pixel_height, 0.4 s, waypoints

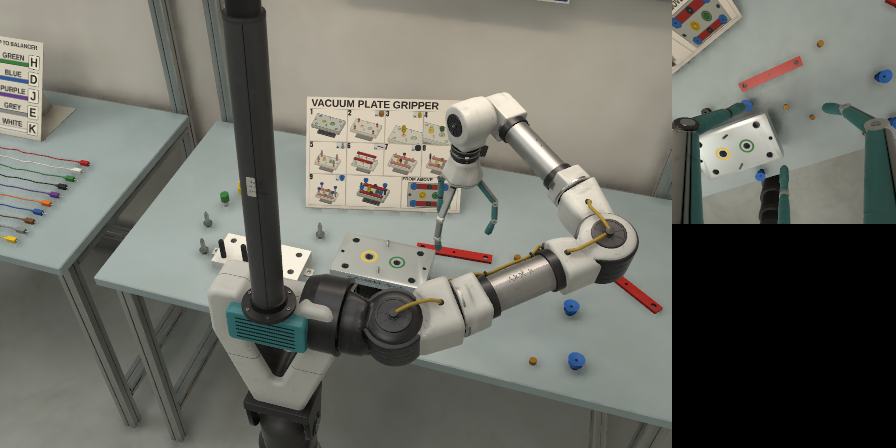R 246 1059 1112, 0 100 0, 38 0 -93, 130, tips 0 -72 200, 62 36 200, -62 36 200. Base. Camera 1246, -2 68 73, 100 2 0

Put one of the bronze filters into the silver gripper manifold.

R453237154500500500465t500519500i484490500m516490500
